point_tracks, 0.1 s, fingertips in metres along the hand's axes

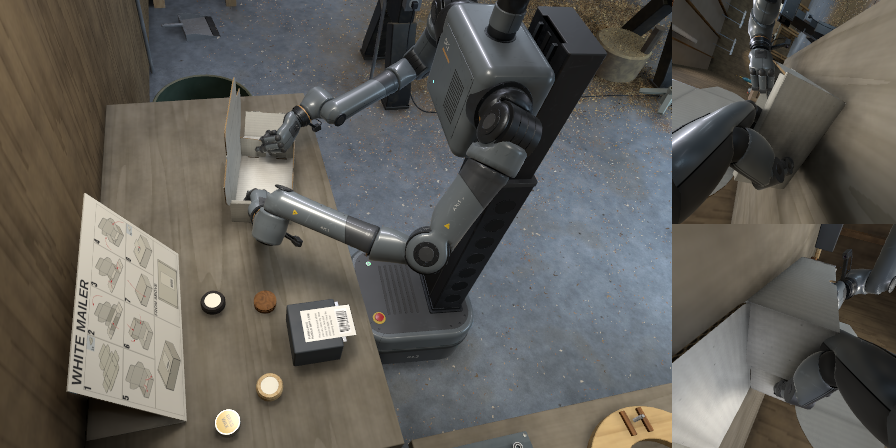R -226 -228 1483, -95 20 25, 1 79 -62, 0, tips 15 36 123, 24 49 124, 6 45 64, -14 43 56. L -216 -25 1353, -49 30 82, -12 91 -40, 9, tips 15 -36 120, 25 -61 123, 6 -62 123, -14 -61 121. Base. Camera 1105, 10 -61 -79
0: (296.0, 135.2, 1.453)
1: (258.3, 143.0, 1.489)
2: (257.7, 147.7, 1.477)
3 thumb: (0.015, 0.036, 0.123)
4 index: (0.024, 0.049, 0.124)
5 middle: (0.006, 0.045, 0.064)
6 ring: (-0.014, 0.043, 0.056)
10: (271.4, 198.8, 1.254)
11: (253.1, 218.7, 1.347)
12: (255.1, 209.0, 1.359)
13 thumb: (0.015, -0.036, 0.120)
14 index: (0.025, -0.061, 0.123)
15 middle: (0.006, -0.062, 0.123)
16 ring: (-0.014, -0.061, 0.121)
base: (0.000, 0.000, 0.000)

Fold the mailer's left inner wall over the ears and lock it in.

0: (295.5, 139.8, 1.470)
1: (257.7, 146.3, 1.503)
2: (257.1, 151.1, 1.491)
3 thumb: (0.020, 0.061, 0.113)
4 index: (0.022, 0.026, 0.111)
6 ring: (-0.013, 0.043, 0.056)
10: (270.1, 202.6, 1.269)
11: (252.9, 220.7, 1.364)
12: (254.3, 213.9, 1.372)
13 thumb: (0.019, -0.055, 0.114)
14 index: (0.024, -0.050, 0.119)
15 middle: (0.006, -0.059, 0.122)
16 ring: (-0.014, -0.059, 0.120)
base: (0.000, 0.000, -0.001)
